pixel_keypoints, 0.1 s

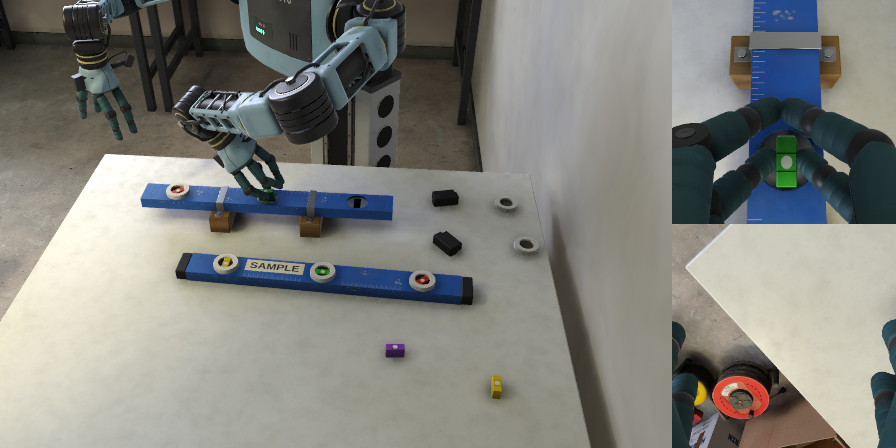R -495 -225 1493, 0 77 63, 75 42 -51, 112, tips 19 -66 131, 19 66 131, -19 66 131, -19 -66 131. L -133 -79 1422, 62 64 45, -10 63 -77, 0, tips 18 5 131, 19 -8 131, -19 -11 131, -19 15 131. Base. Camera 929, 0 -77 -63

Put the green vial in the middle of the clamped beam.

R260269500255329500290360500 L397382500434448501436440501t500497499i500503499m500507497r500493498
